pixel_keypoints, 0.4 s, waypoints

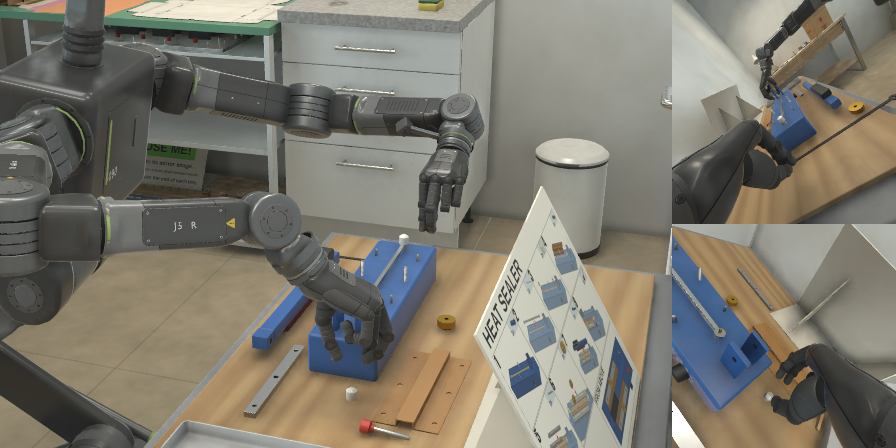R 21 167 1346, 0 92 39, 100 -1 1, 24, tips 15 28 124, 24 67 125, 6 66 125, -10 41 66, -22 39 60. L 158 2 1760, -12 99 3, 31 1 95, 0, tips 13 -42 124, 24 -48 125, 6 -53 124, -10 -42 60, -22 -41 54. Base. Camera 753, -1 -92 -39

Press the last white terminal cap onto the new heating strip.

R513597502497719502530718502t500500500i500501500m500500500r500500500l500500500 L599396502592500501589499501t501497499i500498500m500500500r500500499l501500500 B500500500
